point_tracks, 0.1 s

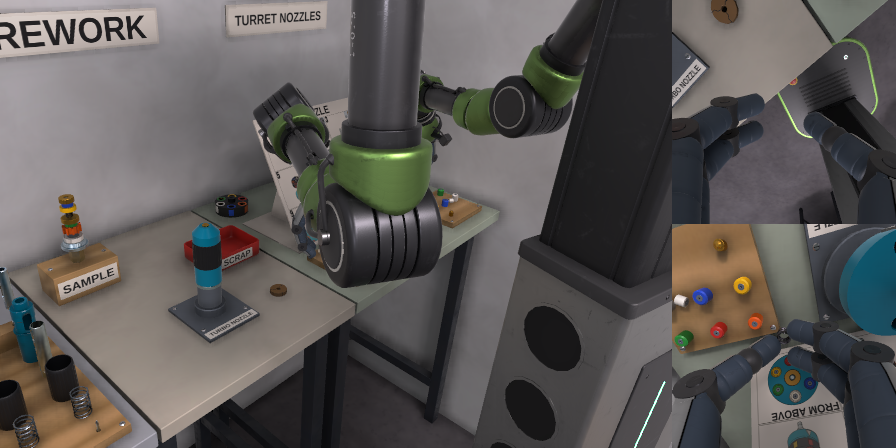R 203 -121 1324, -5 88 46, -77 26 -58, 4, tips 0 -11 145, 12 11 146, -12 9 146. L -18 38 907, -6 89 46, 100 4 5, 30, tips 0 24 145, 12 -23 147, -12 -23 147. Base. Camera 602, 6 -89 -46
0: (423.5, 127.1, 1.268)
1: (420.5, 173.0, 1.331)
2: (413.8, 175.0, 1.317)
3: (0.000, -0.011, 0.145)
4: (0.012, 0.011, 0.146)
5: (-0.012, 0.009, 0.146)
10: (328.1, 180.3, 0.852)
11: (338.9, 246.2, 0.908)
12: (309.6, 245.1, 0.906)
13: (0.000, 0.024, 0.145)
14: (0.012, -0.023, 0.147)
15: (-0.012, -0.023, 0.147)
base: (0.000, 0.000, 0.000)

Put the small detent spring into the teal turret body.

0: (404.1, 127.5, 1.235)
1: (401.5, 174.9, 1.295)
2: (394.6, 176.4, 1.285)
3: (0.000, -0.010, 0.144)
4: (0.012, 0.010, 0.146)
10: (328.1, 180.3, 0.852)
11: (339.0, 246.1, 0.908)
12: (309.6, 245.1, 0.906)
13: (0.000, 0.024, 0.146)
